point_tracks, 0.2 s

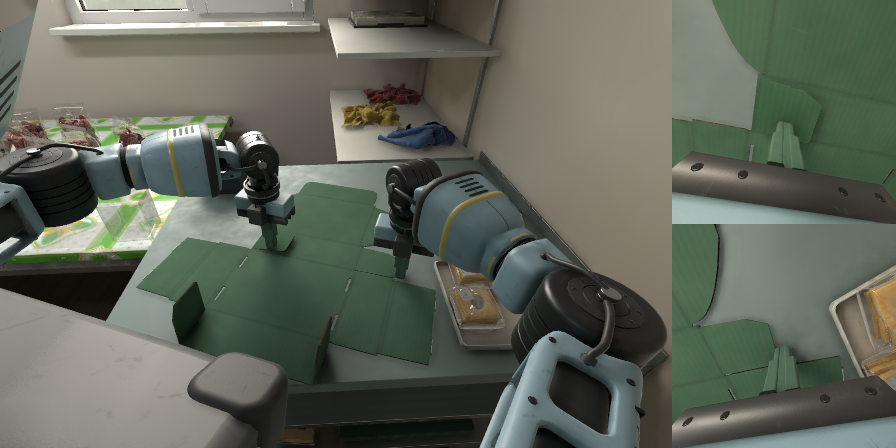R 131 96 681, 2 79 61, 95 17 -25, 0. L -144 39 745, 1 79 61, 95 19 -25, 0. Base. Camera 503, -1 -80 -61
0: (406.4, 223.5, 0.608)
1: (394.7, 269.2, 0.684)
2: (404.6, 271.3, 0.679)
10: (262.8, 194.7, 0.672)
11: (274.3, 241.3, 0.743)
12: (266.2, 239.5, 0.748)
base: (0.000, 0.000, 0.000)

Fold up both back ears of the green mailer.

0: (405.0, 222.3, 0.608)
1: (393.3, 268.3, 0.683)
2: (403.2, 270.3, 0.678)
10: (263.3, 196.6, 0.675)
11: (274.9, 242.9, 0.745)
12: (266.8, 241.1, 0.750)
